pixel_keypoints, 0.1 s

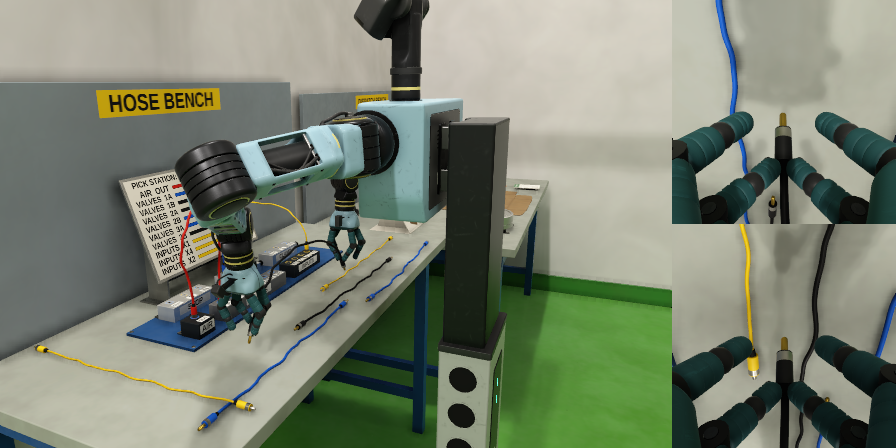R 24 90 1547, -2 99 17, 91 9 -41, 40, tips 19 -28 131, 19 28 131, -19 10 132, -19 -9 132. L -187 208 1113, 6 94 34, -91 -9 41, 40, tips 19 28 131, 19 -28 131, -19 -10 131, -19 9 131. Base. Camera 574, -2 -97 -25

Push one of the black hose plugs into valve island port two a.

R509484500500542499516545501i500499500m500483493r500517492 L406567500400640501427648499i500500500m500517492r500483492 B500500500
